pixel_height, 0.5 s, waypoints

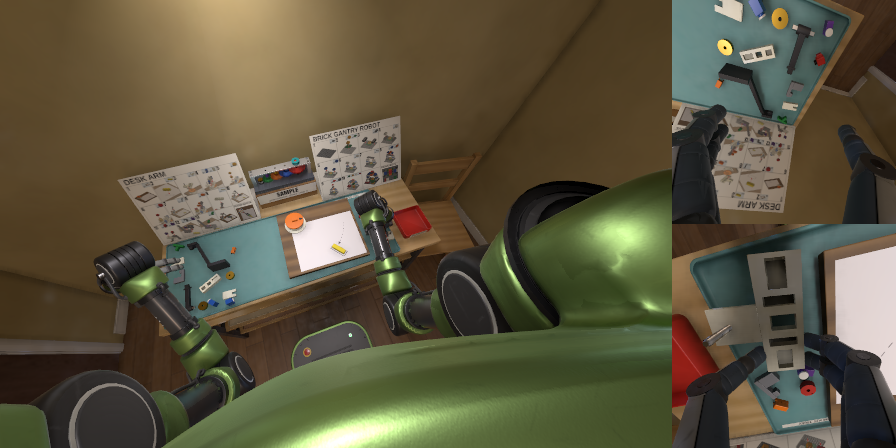R 170 837 451, -3 100 4, -98 -2 -19, 37, tips 0 -27 144, 12 27 147, -12 27 146. L -550 663 201, -19 93 32, -86 0 -51, 124, tips 0 71 146, 12 -70 147, -12 -70 147. Base. Camera 891, 0 87 50, 100 0 0

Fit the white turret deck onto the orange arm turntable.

R360220123538563548485t500514496i500488497m500488497 L210288107467526484465t500481499i500519499m500519499 B500499500
